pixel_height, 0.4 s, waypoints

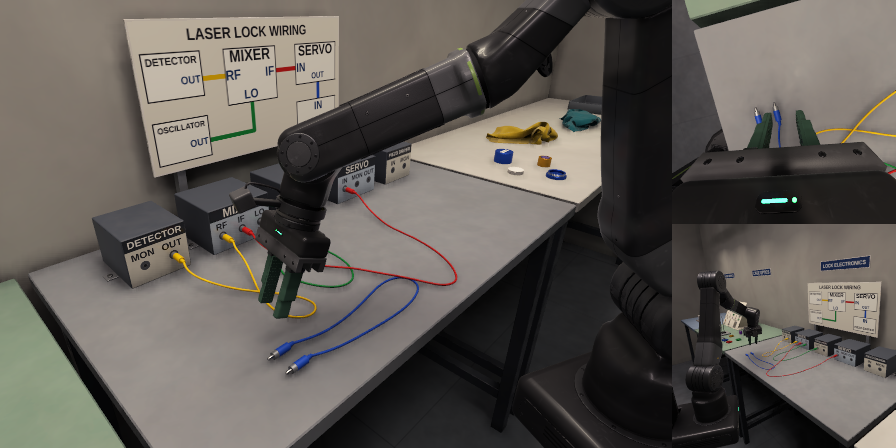R -88 378 512, -28 94 -20, -60 -1 80, 34. Base. Camera 462, 0 44 90, 100 0 0

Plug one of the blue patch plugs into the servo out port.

R281317064500481499500 B500501500
